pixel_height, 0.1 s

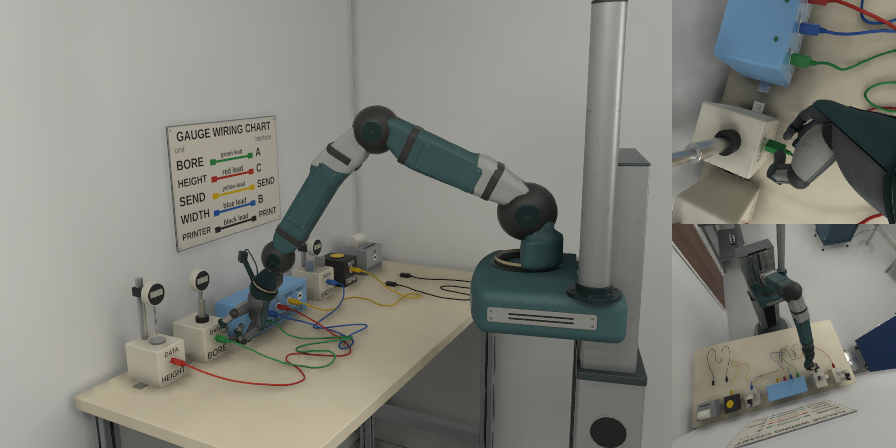R -275 571 1413, -81 53 -25, 35 78 52, 12, tips 17 28 106, 18 66 108, 6 44 73. Base. Camera 626, -1 22 98, 100 3 0

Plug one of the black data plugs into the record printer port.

R233330072500500500499t500500500m500500501 B500500500
